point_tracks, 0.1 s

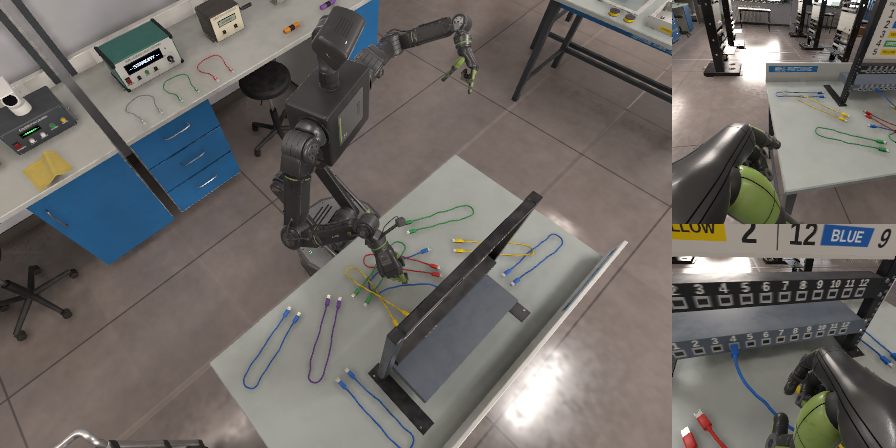R 233 158 1264, 56 35 75, 14 85 -50, 12, tips 17 27 106, 18 64 106, 6 44 73, -10 40 65, -21 39 59. L 474 -544 1471, -38 81 45, -75 -55 36, 72, tips 15 12 123, 16 -105 124, 6 -44 75, -10 -40 67, -21 -39 60. Base. Camera 1322, -6 -49 -87
0: (388.2, 260.3, 1.173)
1: (403.2, 265.8, 1.272)
2: (405.4, 274.5, 1.256)
3: (0.017, 0.027, 0.106)
4: (0.018, 0.064, 0.106)
5: (0.006, 0.044, 0.073)
6: (-0.010, 0.040, 0.065)
7: (-0.021, 0.039, 0.059)
10: (473.0, 52.8, 1.417)
11: (446.2, 78.9, 1.487)
12: (466.6, 88.8, 1.454)
13: (0.015, 0.012, 0.123)
14: (0.016, -0.105, 0.124)
15: (0.006, -0.044, 0.075)
16: (-0.010, -0.040, 0.067)
17: (-0.021, -0.039, 0.060)
base: (0.000, 0.000, 0.000)

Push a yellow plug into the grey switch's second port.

0: (385.9, 263.8, 1.172)
1: (399.0, 267.1, 1.275)
2: (402.5, 275.1, 1.260)
3: (0.017, 0.027, 0.107)
4: (0.017, 0.068, 0.107)
5: (0.006, 0.044, 0.075)
6: (-0.010, 0.040, 0.066)
7: (-0.021, 0.039, 0.060)
10: (473.0, 52.8, 1.417)
11: (446.2, 78.9, 1.487)
12: (466.6, 88.9, 1.454)
14: (0.016, -0.106, 0.124)
17: (-0.021, -0.038, 0.061)
